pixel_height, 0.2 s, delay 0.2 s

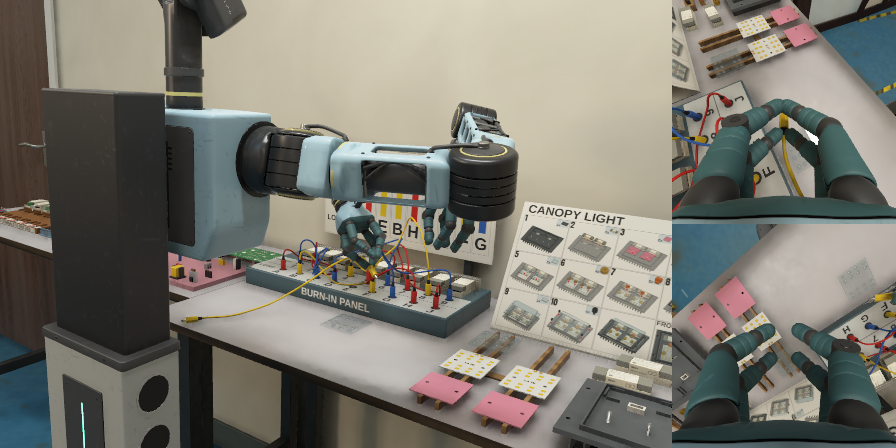R 207 270 1103, -19 98 -7, -34 0 94, 16, tips 19 -16 131, 19 16 131, -19 16 131, -19 -16 131. L 87 353 1268, 36 67 -65, -89 3 -46, 0, tips 19 3 131, 19 -6 133, -19 -8 132, -19 8 131. Base. Camera 504, 1 22 98, 100 -3 0

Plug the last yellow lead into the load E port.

R442240234500500500501t500501500i500500500m500500500r500500500 L361242172560518523500t500476484i500538471m500536474r500465474 B500500500
